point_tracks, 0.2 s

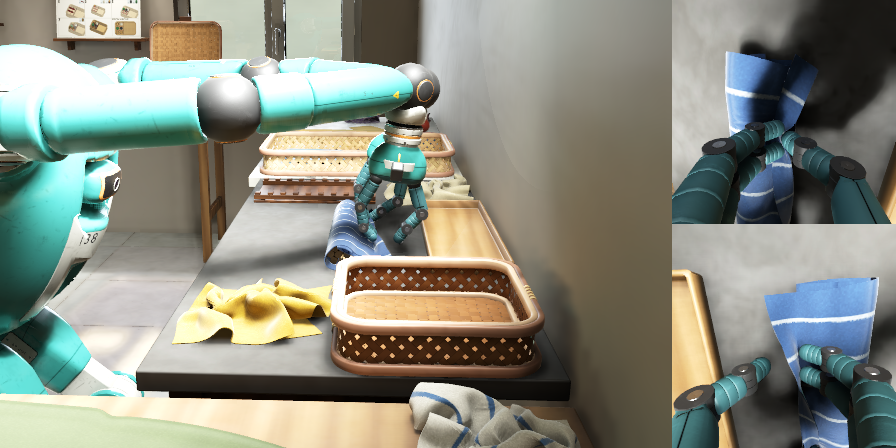R 81 14 1232, -14 95 27, -99 -15 1, 26, tips 0 -21 144, 12 22 146, -12 22 146. L 62 -21 1375, -34 90 27, 94 34 4, 0, tips 0 7 147, 12 -8 148, -12 -6 147. Base. Camera 391, 0 -96 -27
0: (397.5, 159.2, 1.199)
1: (399.6, 234.1, 1.232)
2: (371.3, 229.9, 1.232)
3: (0.000, -0.021, 0.144)
4: (0.012, 0.022, 0.146)
5: (-0.012, 0.022, 0.146)
10: (393.8, 149.5, 1.342)
11: (374.8, 213.4, 1.375)
12: (364.4, 209.6, 1.374)
13: (0.000, 0.007, 0.147)
14: (0.012, -0.008, 0.148)
15: (-0.012, -0.006, 0.147)
base: (0.000, 0.000, 0.000)

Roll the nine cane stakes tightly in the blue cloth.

0: (397.2, 163.8, 1.201)
1: (399.9, 238.5, 1.234)
2: (370.7, 234.2, 1.234)
3: (0.000, -0.023, 0.145)
4: (0.012, 0.022, 0.147)
5: (-0.012, 0.023, 0.146)
10: (393.9, 149.6, 1.342)
11: (375.0, 213.5, 1.375)
12: (364.3, 209.6, 1.374)
13: (0.000, -0.015, 0.135)
14: (0.012, 0.008, 0.140)
15: (-0.012, 0.009, 0.140)
